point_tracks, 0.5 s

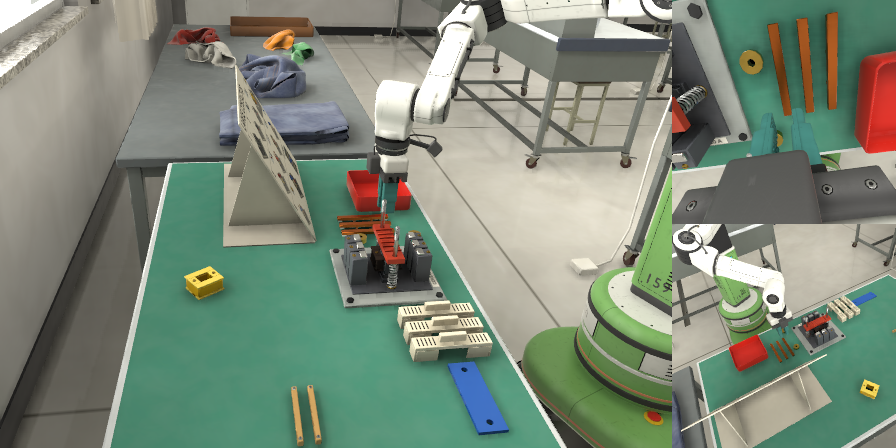R 106 -42 1233, -5 87 49, -17 -49 85, 19. Base. Camera 639, 4 -87 -49
0: (390.4, 150.6, 1.174)
1: (387.4, 207.7, 1.216)
2: (382.9, 199.2, 1.250)
base: (0.000, 0.000, 0.000)

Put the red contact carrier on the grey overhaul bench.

0: (394.8, 124.1, 1.096)
1: (399.6, 187.8, 1.134)
2: (378.8, 176.1, 1.176)
